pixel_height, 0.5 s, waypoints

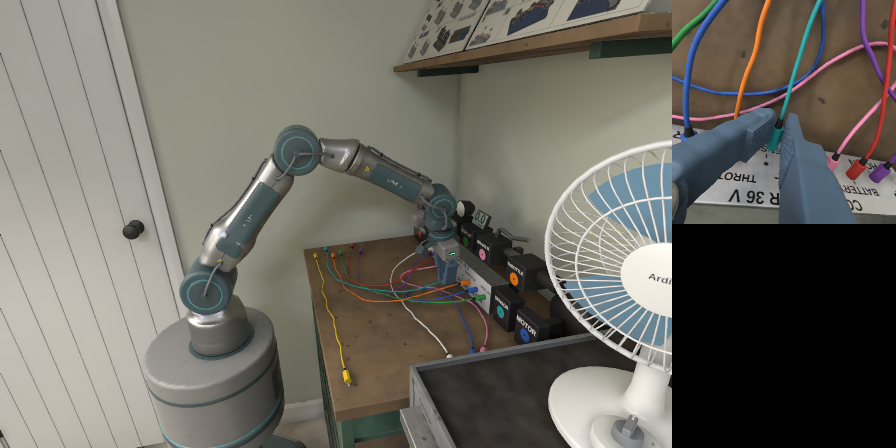R 275 531 919, 14 98 15, -18 -13 98, 11. Base. Camera 568, -3 35 94, 100 7 0

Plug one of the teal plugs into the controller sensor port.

R446276038500498501498
